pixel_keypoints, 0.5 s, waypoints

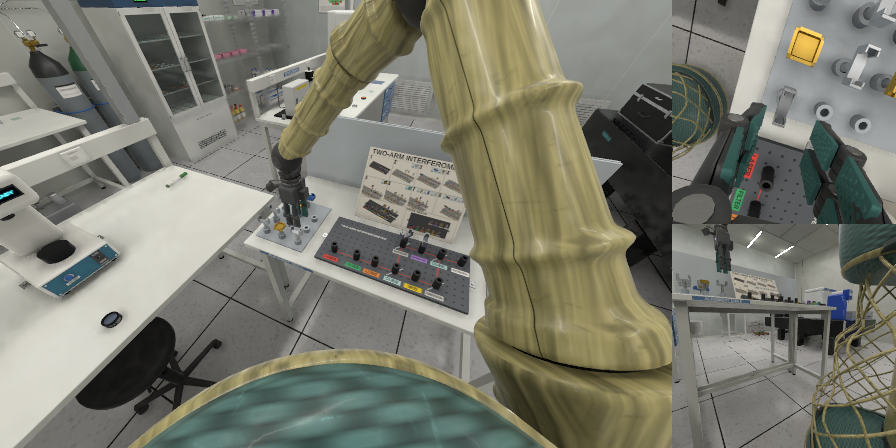R -137 -27 793, 0 70 71, 36 -66 66, 46. Base. Camera 1557, 0 -71 -71

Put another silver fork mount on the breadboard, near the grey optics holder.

R454458535453505533463489530 B500500500
